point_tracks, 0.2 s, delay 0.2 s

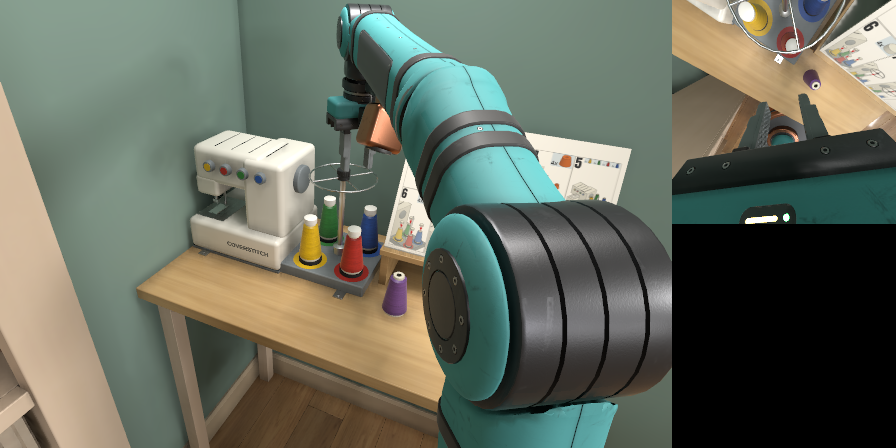R 39 -116 793, -4 86 52, 92 -16 35, 37. Base. Camera 632, 4 -86 -51
0: (360.4, 97.2, 0.731)
1: (341.7, 163.3, 0.783)
2: (369.1, 159.9, 0.803)
base: (0.000, 0.000, 0.000)

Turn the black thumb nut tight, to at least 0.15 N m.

0: (372.4, 109.5, 0.648)
1: (350.7, 182.6, 0.700)
2: (381.0, 178.4, 0.719)
